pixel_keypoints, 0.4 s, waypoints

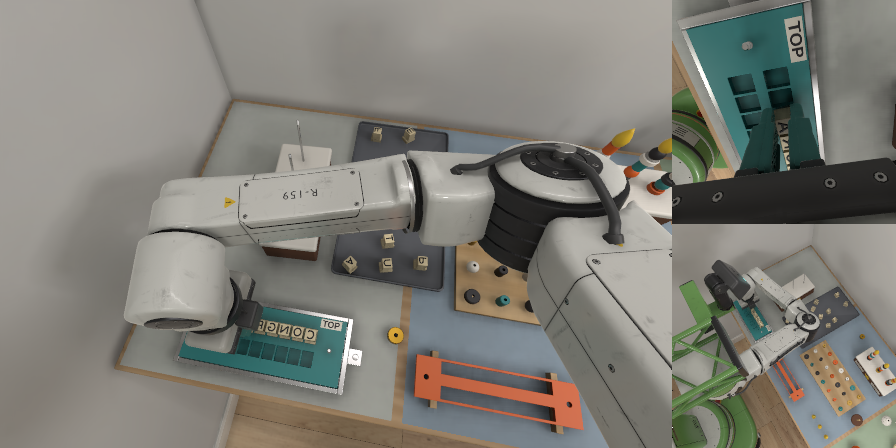R -144 151 488, -1 43 90, 18 -89 43, 15. Base. Head 11 64. Camera 1351, 0 -43 -90

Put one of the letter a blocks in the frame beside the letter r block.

R381622500401670494411620507 B500500500 E501500
